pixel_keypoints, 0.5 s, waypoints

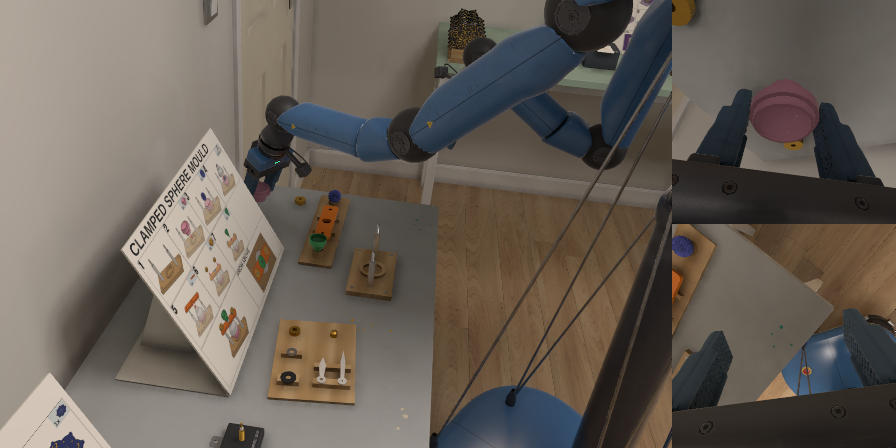R 221 -182 1515, -35 74 58, 76 -13 63, 94. L -176 -81 1534, -31 65 69, -68 36 -64, 53. Base. Camera 1623, 6 -84 -54

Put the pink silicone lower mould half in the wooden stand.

R621311500 L454355444429424450453410446 B500500500
